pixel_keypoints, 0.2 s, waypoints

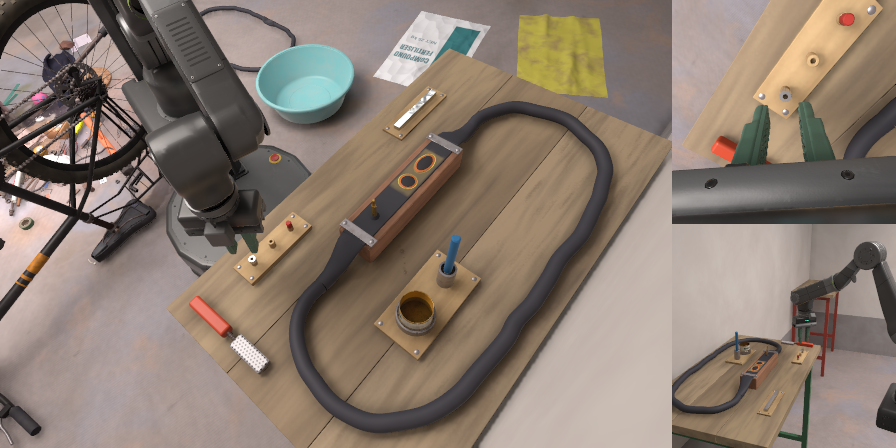R -151 34 689, 10 52 85, 99 -5 -9, 25. Camera 1462, -11 -52 -84

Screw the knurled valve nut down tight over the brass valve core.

R388483537399542532425540532
